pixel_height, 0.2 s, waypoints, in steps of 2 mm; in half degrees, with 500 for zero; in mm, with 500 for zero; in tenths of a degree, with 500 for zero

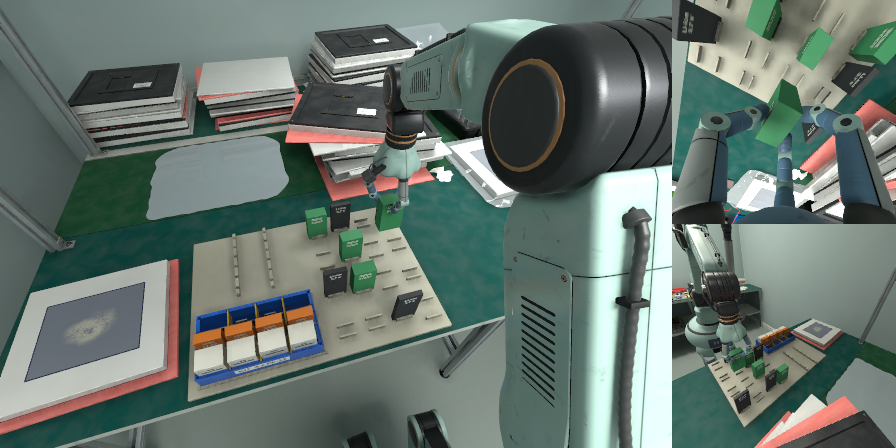R 123 485 494, 0 100 -5, -27 5 96, 34, tips 0 -27 147, 20 13 146, -20 13 145. Base. Camera 1437, 0 75 66, 100 0 0

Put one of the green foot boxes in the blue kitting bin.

R369208475500500500485t500509497i495496498m505495498 B500500500
